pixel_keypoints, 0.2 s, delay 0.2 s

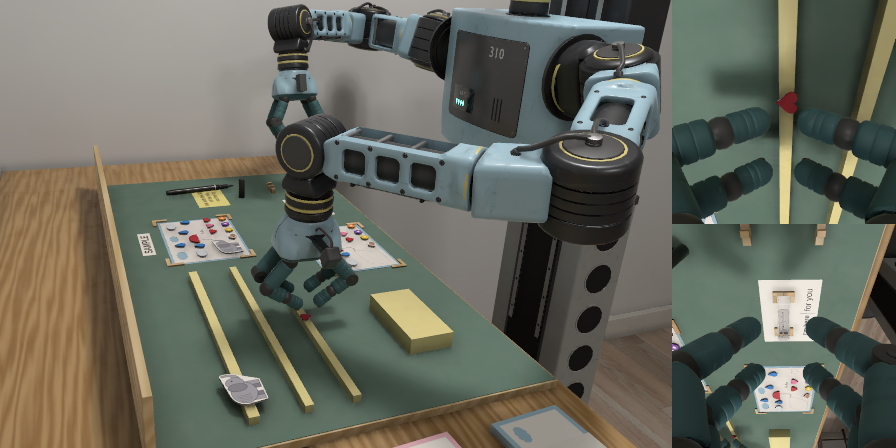R -75 -163 1248, 5 99 14, 93 -10 37, 28, tips 19 -22 131, 19 22 131, -19 22 131, -19 -22 131. L -44 106 847, -8 90 43, -93 10 -36, 14, tips 19 15 109, 19 -15 109, -19 -15 109, -19 15 109. Base. Camera 451, 5 -93 -37

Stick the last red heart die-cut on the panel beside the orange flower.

R457281500t500500500i500500500m500500500r500500500 L470513507451636505478629508t500500500i500499500m500500500r500500500 B500500500
